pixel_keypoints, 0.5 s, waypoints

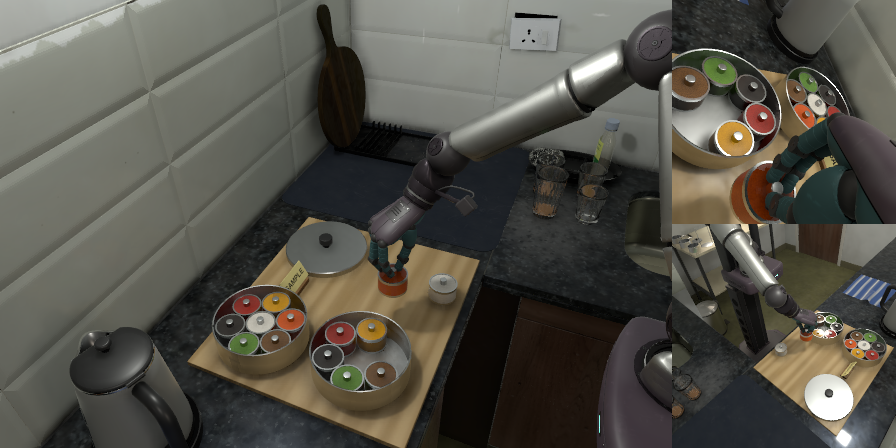R 108 82 1018, 5 79 61, -91 29 -30, 5, tips 15 36 124, 24 56 125, 6 56 125, -10 42 56, -22 42 51. Base. Camera 834, -5 -79 -61

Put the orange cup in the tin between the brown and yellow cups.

R555564403558638410550644410t501512496i499493497m499496498r500500500l501499501 B500500500
